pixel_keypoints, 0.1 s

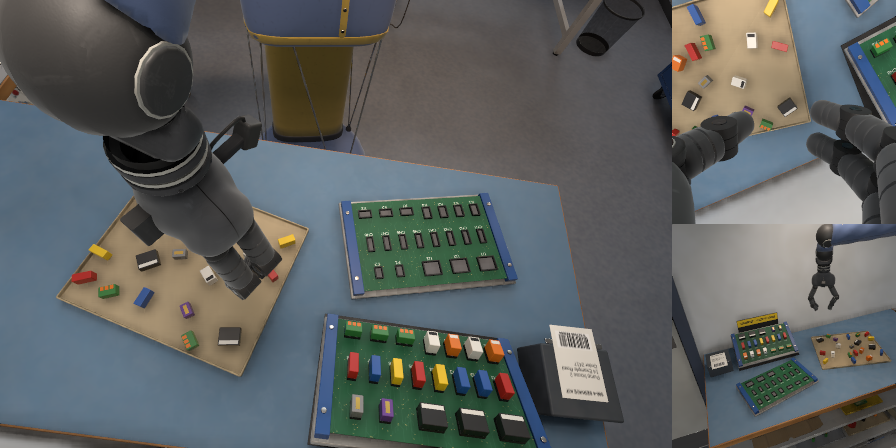R -132 33 400, -8 43 90, 78 59 -21, 46, tips 0 -37 177, 15 31 178, -15 31 178. Camera 657, 9 -43 -90

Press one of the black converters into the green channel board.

R352475491367523495400574493t500504500i500499500m500499500
